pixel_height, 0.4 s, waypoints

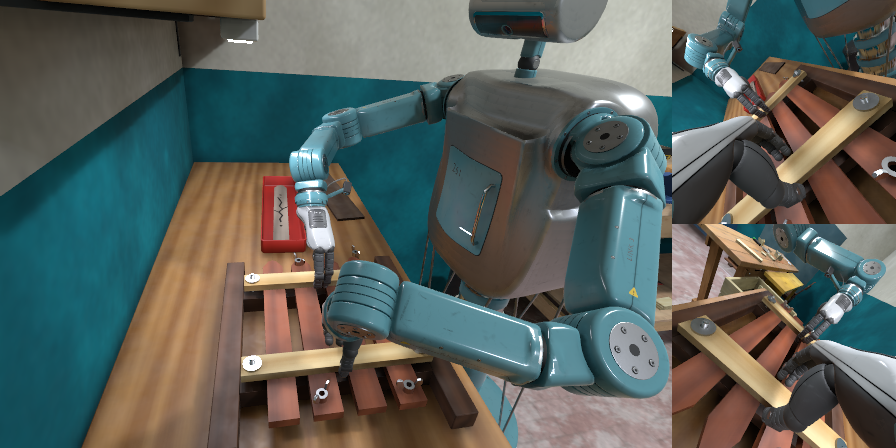R 2 448 613, 0 100 0, 20 0 -98, 44, tips 15 17 124, 21 76 125, 4 76 126. L 42 449 409, -1 100 0, 20 0 -98, 45, tips 15 -17 124, 21 -76 126, 4 -79 125. Base. Camera 520, 4 47 88, 100 -8 0

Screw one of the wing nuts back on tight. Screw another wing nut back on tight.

R315260095500523500501t500500500i500500500m500501500 L337346094500484500499t500500500i500500500m500503500 B500500500
